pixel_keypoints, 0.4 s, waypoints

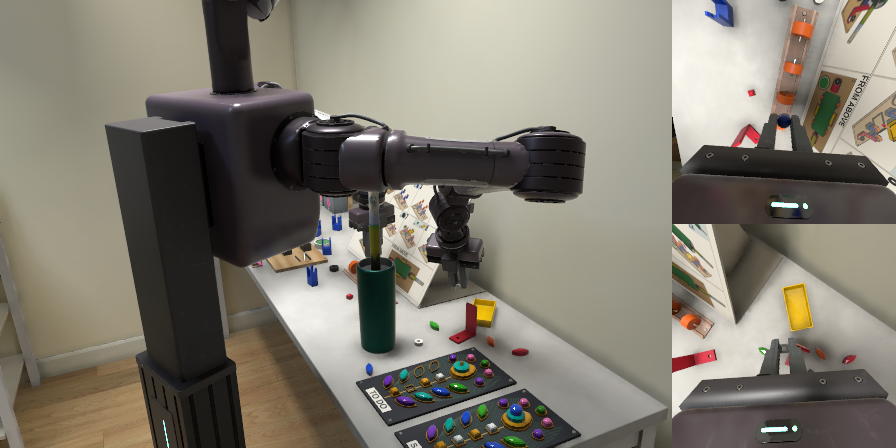R 273 126 1219, 24 73 64, 88 11 -46, 12. L 96 71 1416, 6 94 33, 86 -22 46, 19. Base. Camera 1460, -5 -94 -33

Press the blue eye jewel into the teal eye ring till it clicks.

R616526500618583498625584502 L534474500539538497533541503 B497511447
